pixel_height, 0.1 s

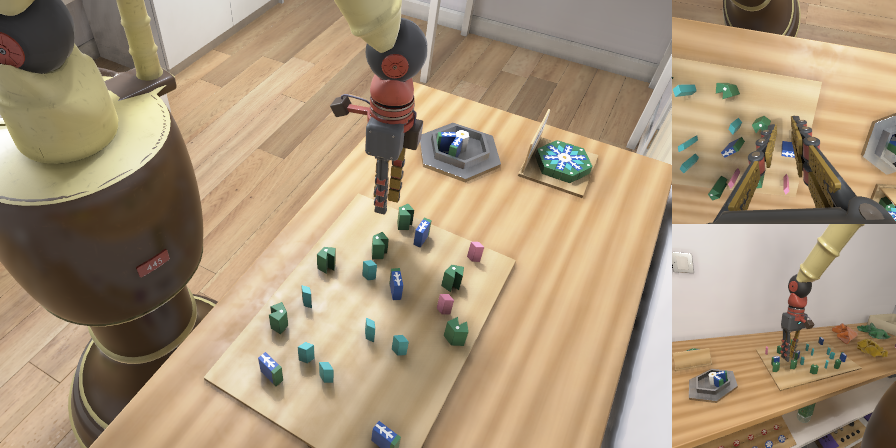R 86 670 680, 1 100 1, 34 -1 94, 24. Camera 773, 0 74 68, 100 -1 0

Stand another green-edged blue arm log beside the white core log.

R363223102499510501500
